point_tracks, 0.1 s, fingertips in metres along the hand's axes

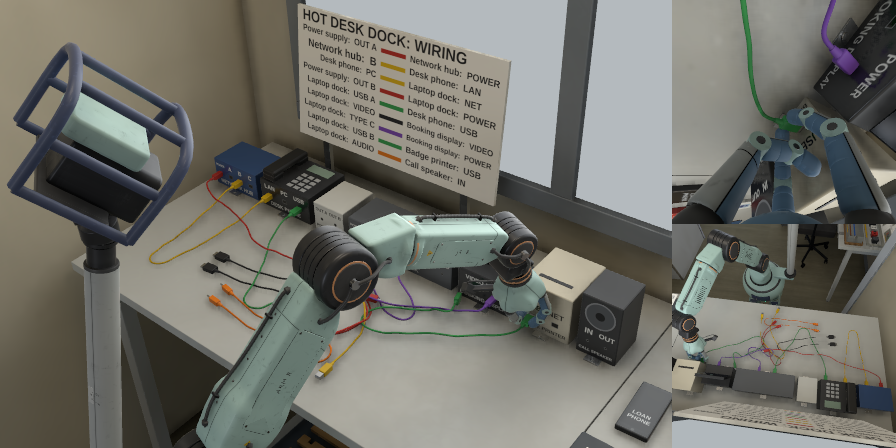R 361 185 1654, 27 63 73, 58 -71 40, 22, tips 0 29 102, 14 4 147, -13 5 147. Base. Camera 1179, -7 -81 -58
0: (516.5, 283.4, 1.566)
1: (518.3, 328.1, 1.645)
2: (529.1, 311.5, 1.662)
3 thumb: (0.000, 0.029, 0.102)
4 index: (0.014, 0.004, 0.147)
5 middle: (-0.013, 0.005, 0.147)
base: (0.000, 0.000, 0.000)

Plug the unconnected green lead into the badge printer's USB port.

0: (516.6, 283.4, 1.566)
1: (518.7, 327.5, 1.646)
2: (528.9, 311.9, 1.662)
3 thumb: (0.000, 0.029, 0.103)
4 index: (0.020, 0.008, 0.147)
5 middle: (-0.019, 0.008, 0.147)
